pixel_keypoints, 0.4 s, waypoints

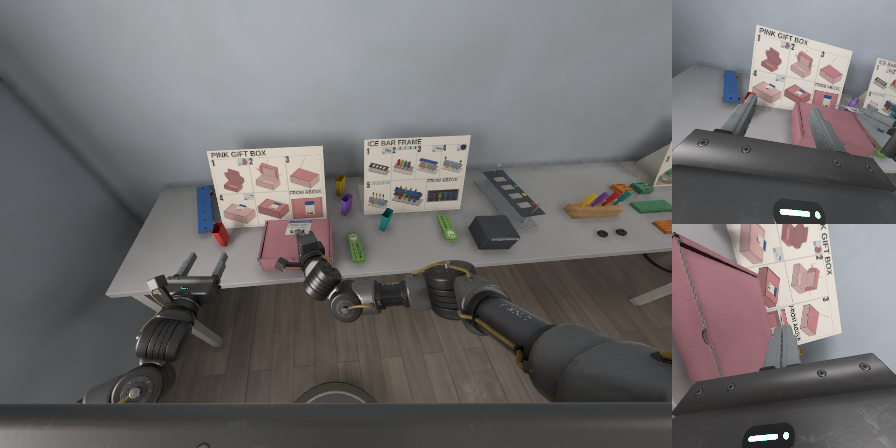R -117 31 737, -40 -51 76, -1 -83 -56, 0. L -336 90 626, 0 -66 75, 100 0 0, 72. Base. Head 0 50. Camera 1619, 0 -64 -77

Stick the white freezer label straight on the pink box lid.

R472549501460515497459511504 L351611500 B500500500 E499500
